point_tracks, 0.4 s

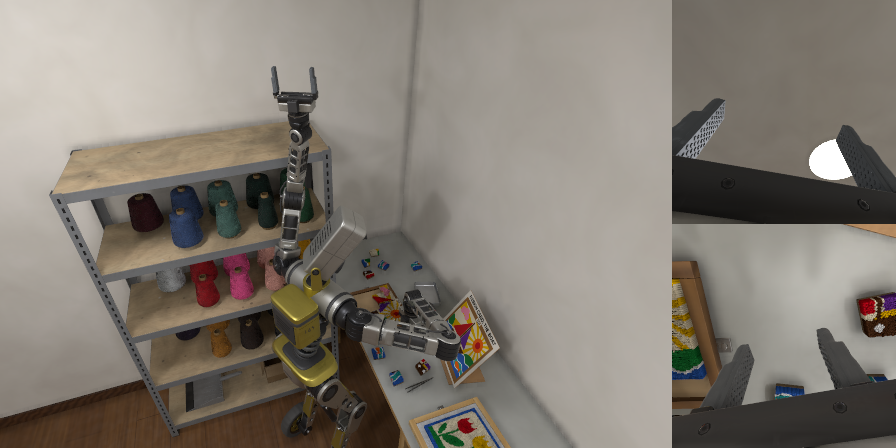R 317 466 1729, 3 81 58, 49 49 -72, 63. L -131 -462 1215, -6 -76 -65, -97 -11 22, 110. Base. Camera 1473, -3 -82 -58
0: (410.8, 312.1, 1.659)
1: (402.6, 324.7, 1.759)
2: (414.7, 337.9, 1.699)
10: (296.6, 108.0, 1.292)
11: (271.6, 70.0, 1.229)
12: (312.3, 71.0, 1.201)
base: (0.000, 0.000, 0.000)

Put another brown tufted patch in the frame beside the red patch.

0: (422.6, 334.1, 1.598)
1: (412.8, 346.2, 1.696)
2: (426.9, 360.0, 1.639)
10: (296.5, 107.9, 1.292)
11: (271.6, 69.9, 1.229)
12: (312.3, 71.0, 1.201)
